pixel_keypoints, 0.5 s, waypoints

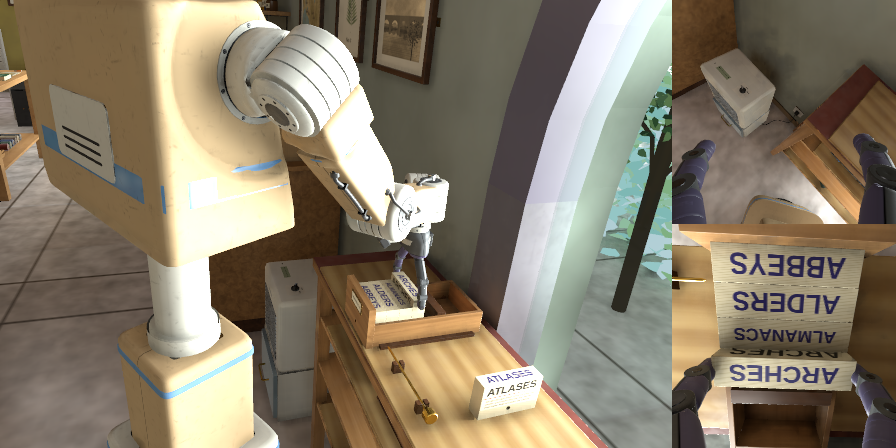R 165 142 1099, -6 91 41, -28 -41 87, 119, tips 0 -68 147, 0 67 147. L -205 -74 1312, 41 54 74, 88 -2 -47, 126, tips 0 74 146, 0 -74 147. Base. Camera 667, 5 -92 -40

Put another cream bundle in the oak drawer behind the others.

R576533507582624513560582501t500525504i500459502 L400417500446456500403460500t500500500i500500500 B500500500
